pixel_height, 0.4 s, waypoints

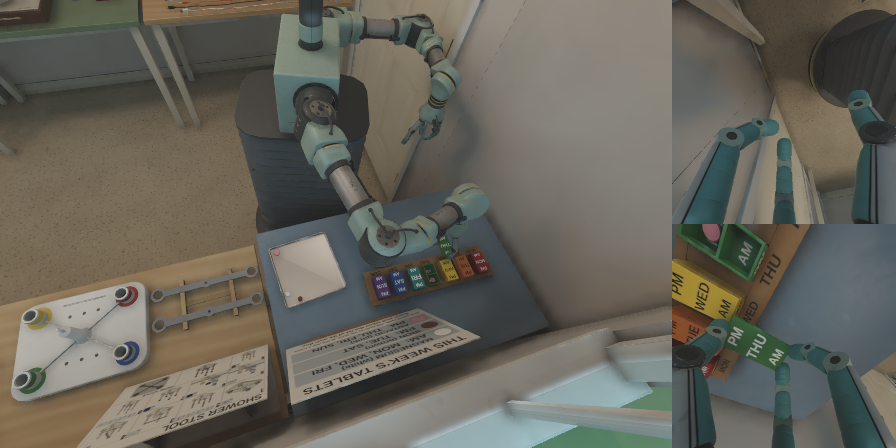R 414 888 440, 7 100 6, -30 -4 95, 54, tips 0 -74 147, 12 7 146, -15 6 146. L 398 860 860, 0 100 0, -88 0 -47, 61, tips 0 85 146, 13 -8 146, -14 -7 146. Base. Camera 959, 7 88 47, 100 -7 0

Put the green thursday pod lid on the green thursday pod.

R430260066503506498485t500521504i499487496m502488496 L421134099t500500500i500500500m500500500 B500500500
